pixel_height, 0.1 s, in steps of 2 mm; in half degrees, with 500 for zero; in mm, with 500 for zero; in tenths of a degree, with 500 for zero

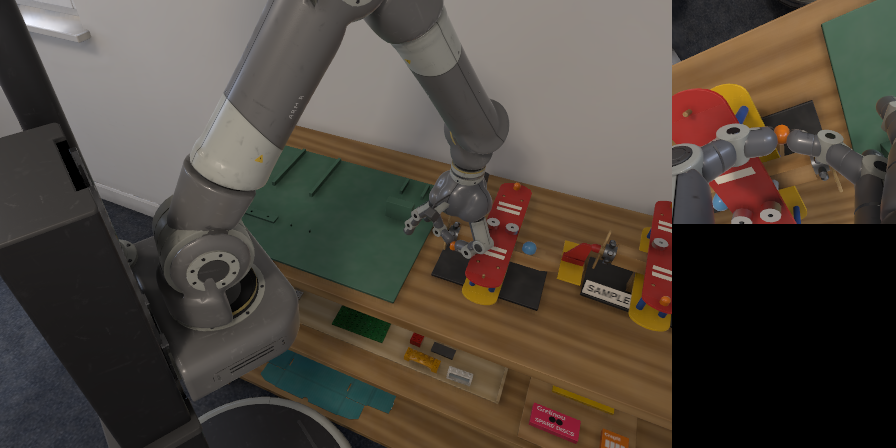R 226 720 725, 0 100 1, -64 0 77, 8, tips 0 -18 158, 30 95 176, 0 13 160, -30 96 176. Base. Camera 1636, -1 67 74, 100 2 0

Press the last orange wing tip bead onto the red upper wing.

R469249468500506500492t500503498i500500500m500494497r500500500
